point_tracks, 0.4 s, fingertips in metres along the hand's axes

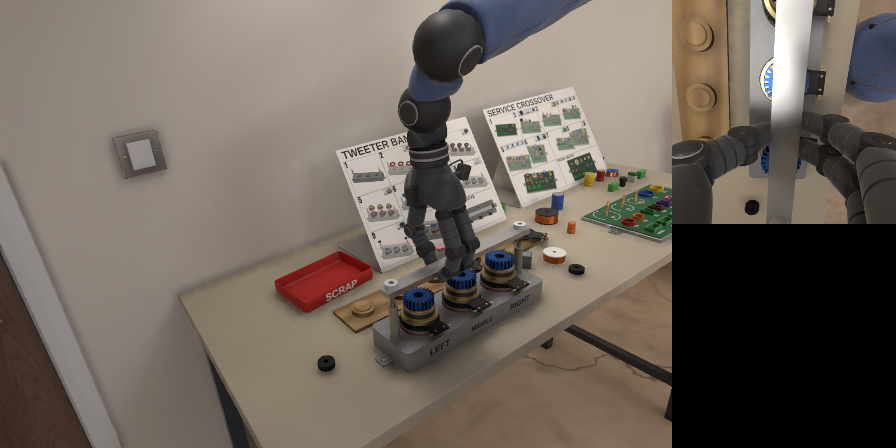R 177 67 755, 18 91 38, 51 25 -82, 21, tips 0 -21 175, 15 22 178, -15 22 177. Base. Camera 1382, -11 -91 -40
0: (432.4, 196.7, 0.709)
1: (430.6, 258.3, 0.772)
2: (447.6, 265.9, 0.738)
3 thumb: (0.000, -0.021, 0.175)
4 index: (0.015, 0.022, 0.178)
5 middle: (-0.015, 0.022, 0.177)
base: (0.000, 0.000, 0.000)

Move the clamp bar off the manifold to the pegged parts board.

0: (431.8, 182.1, 0.699)
1: (433.2, 246.9, 0.756)
2: (444.3, 251.5, 0.734)
3 thumb: (0.000, 0.011, 0.157)
4 index: (0.015, -0.008, 0.164)
5 middle: (-0.015, -0.008, 0.164)
